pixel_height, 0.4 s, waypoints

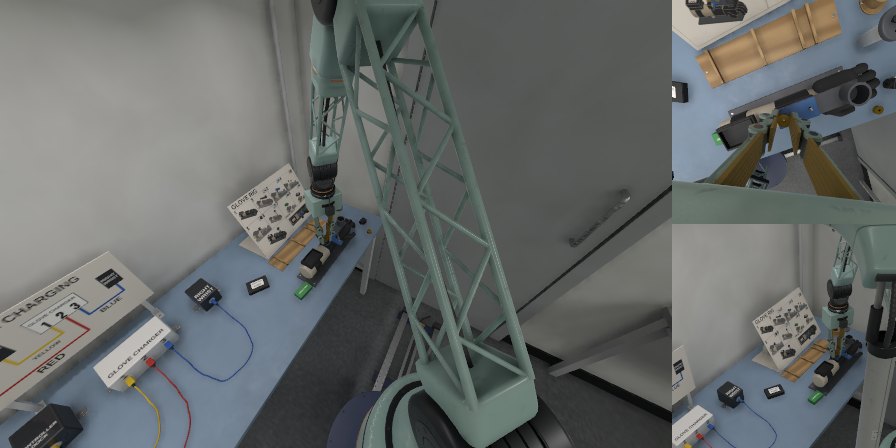R -47 715 666, 0 100 0, 87 0 49, 23. Base. Head -14 44. Camera 857, 0 69 72, 100 0 0

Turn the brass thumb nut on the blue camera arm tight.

R324236143500500500519 B500500500
